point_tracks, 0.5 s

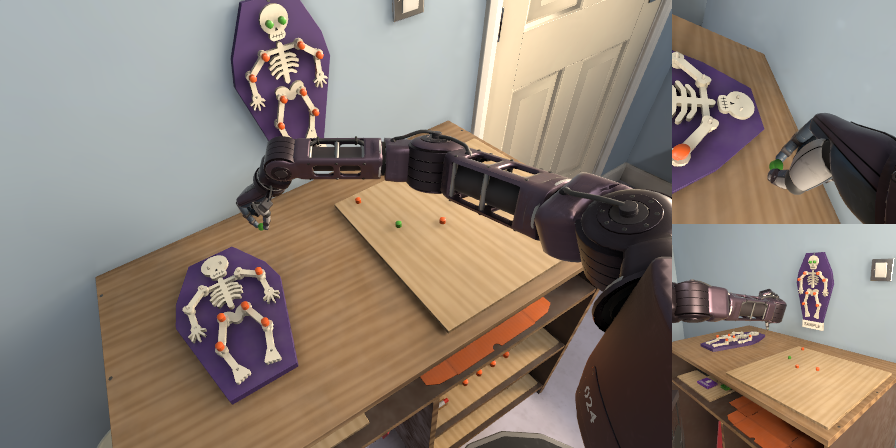R -165 0 844, 13 71 69, -92 -18 36, 4, tips 13 26 104, 13 49 105, 5 36 60, -8 34 53, -18 33 48. Base. Camera 640, -13 -71 -69
0: (242.4, 179.6, 0.761)
1: (263.6, 224.2, 0.840)
2: (254.1, 222.2, 0.848)
3: (0.013, 0.026, 0.104)
4: (0.013, 0.049, 0.105)
5: (0.005, 0.036, 0.060)
6: (-0.008, 0.034, 0.053)
7: (-0.018, 0.033, 0.048)
base: (0.000, 0.000, 0.000)

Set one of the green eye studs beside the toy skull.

0: (241.7, 180.2, 0.763)
1: (262.1, 224.4, 0.842)
2: (254.3, 222.8, 0.849)
3: (0.013, 0.030, 0.104)
4: (0.014, 0.045, 0.104)
6: (-0.009, 0.034, 0.053)
7: (-0.017, 0.033, 0.048)
base: (0.087, 0.061, -0.003)
